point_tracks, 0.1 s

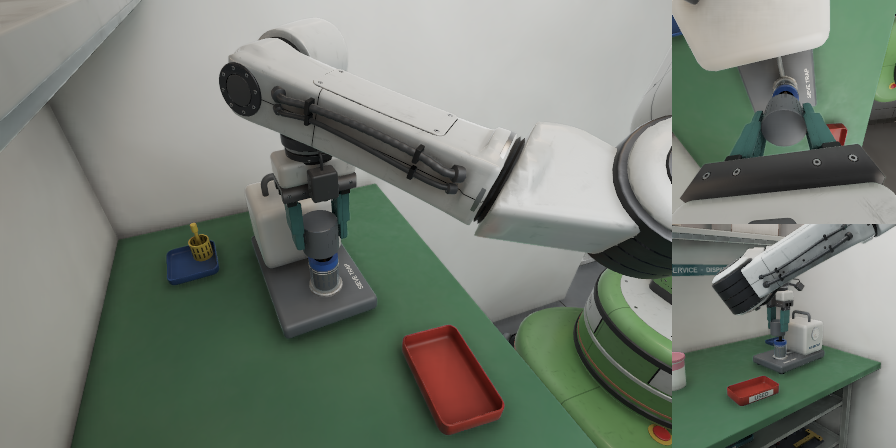R -23 11 524, 5 80 59, 94 -24 26, 52. Base. Camera 466, -5 -80 -60
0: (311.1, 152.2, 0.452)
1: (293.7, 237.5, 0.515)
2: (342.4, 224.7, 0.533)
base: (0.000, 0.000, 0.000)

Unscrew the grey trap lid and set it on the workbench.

0: (307.1, 160.6, 0.428)
1: (292.8, 246.0, 0.495)
2: (337.6, 238.3, 0.503)
